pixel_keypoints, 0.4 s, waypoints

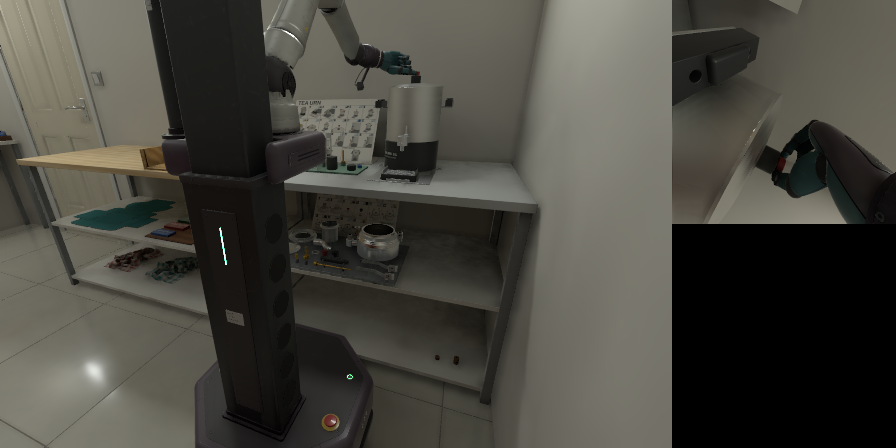R 292 -561 1159, 91 34 -24, 36 -35 86, 9, tips 15 31 125, 15 63 125, 6 45 63, -10 43 55, -22 42 50. Base. Camera 1044, -2 -93 -37

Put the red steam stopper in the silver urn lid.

R547265501576275506578276497t500500500i500499500m500499501r500500500l500500500 B500500500
